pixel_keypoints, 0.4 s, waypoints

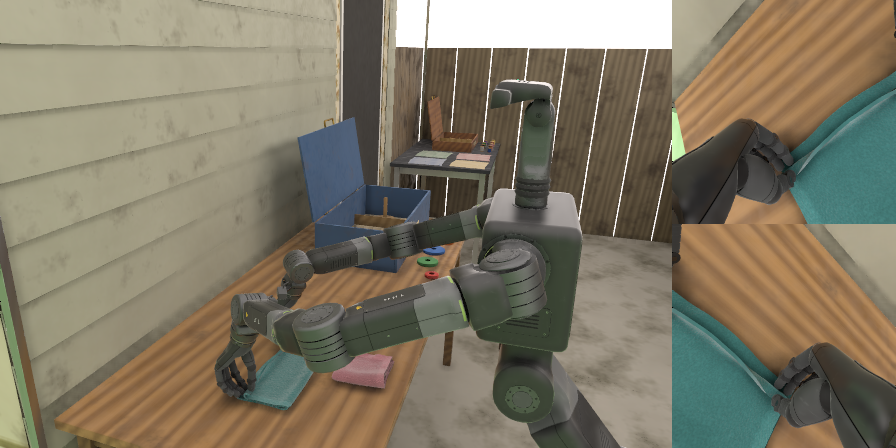R -132 322 1451, 34 92 20, -90 25 35, 6, tips 16 37 124, 21 58 125, 4 59 125, -13 58 122, -28 60 109. L -212 388 1254, 32 94 15, 86 -21 -47, 6, tips 15 -38 123, 21 -58 125, 4 -59 125, -13 -59 121, -28 -60 109. Base. Camera 1572, 1 -95 -31

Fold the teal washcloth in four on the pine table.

R434611500456666498443669502t499491501i500507500m500506500r500507500l500507500 L392669499416736497403737502t499509502i500494501m500495501r500494500l500494500 B500500500
